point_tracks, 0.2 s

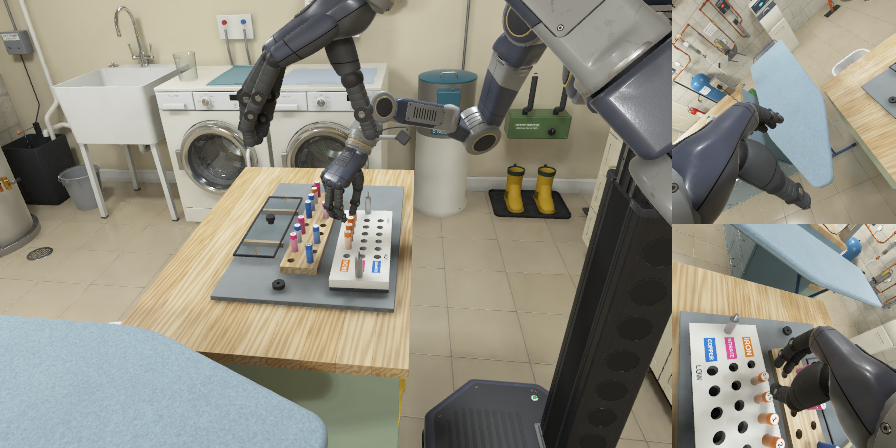R 24 -26 1020, 5 86 50, -73 37 -57, 20, tips 15 29 125, 24 64 125, 6 65 125, -10 40 58, -22 40 53. L -23 -99 480, 5 86 51, 99 3 -15, 96, tips 15 12 123, 21 -106 124, 4 -106 125, -13 -107 122, -28 -104 102. Base. Camera 627, -5 -86 -50
0: (343.6, 160.9, 0.960)
1: (352.1, 208.2, 1.032)
2: (339.1, 214.7, 1.009)
3: (0.015, 0.029, 0.125)
4: (0.024, 0.064, 0.125)
5: (0.006, 0.065, 0.125)
6: (-0.010, 0.040, 0.058)
7: (-0.022, 0.040, 0.053)
10: (302.6, -0.1, 0.419)
11: (368.3, 127.6, 0.471)
12: (258.8, 127.6, 0.489)
13: (0.015, 0.012, 0.123)
14: (0.021, -0.106, 0.124)
15: (0.004, -0.106, 0.125)
16: (-0.013, -0.107, 0.122)
17: (-0.028, -0.104, 0.102)
base: (0.000, 0.000, 0.000)

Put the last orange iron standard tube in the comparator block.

0: (337.0, 147.0, 0.983)
1: (346.2, 194.2, 1.055)
2: (332.7, 200.1, 1.033)
3: (0.015, 0.030, 0.125)
4: (0.023, 0.065, 0.125)
5: (0.006, 0.064, 0.125)
6: (-0.010, 0.040, 0.062)
7: (-0.021, 0.040, 0.056)
10: (302.8, -0.4, 0.419)
11: (368.4, 127.4, 0.471)
12: (258.9, 127.3, 0.488)
